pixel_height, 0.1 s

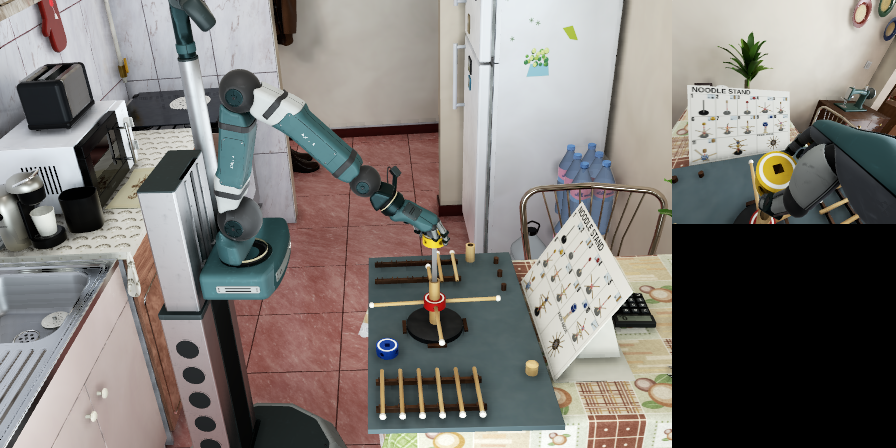R 176 891 1458, 34 88 34, 73 -2 -68, 35, tips 15 11 124, 15 79 125, 7 45 62. Base. Camera 1192, -4 50 87, 100 8 0

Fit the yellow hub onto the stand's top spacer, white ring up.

R433239295500500500485t500511499i501489498m500500500 B500500500
